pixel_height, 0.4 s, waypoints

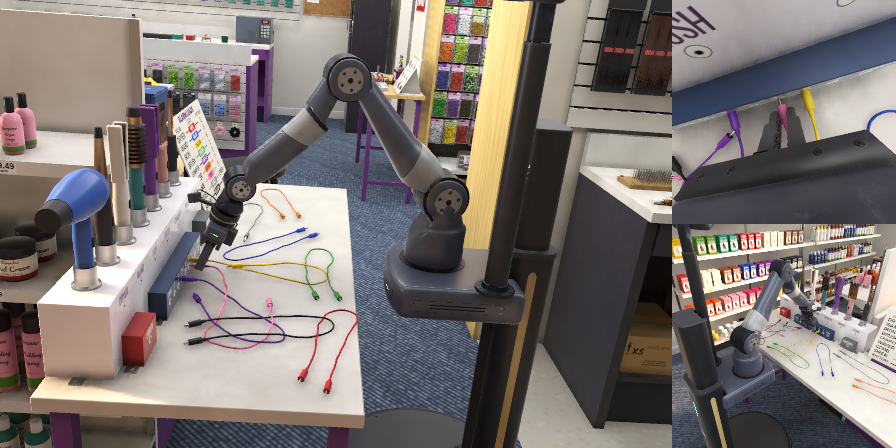R -279 621 1348, -40 92 0, -1 0 100, 11. Base. Camera 661, 2 35 94, 100 -7 0

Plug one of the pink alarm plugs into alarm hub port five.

R194262040500500500489 B500500500
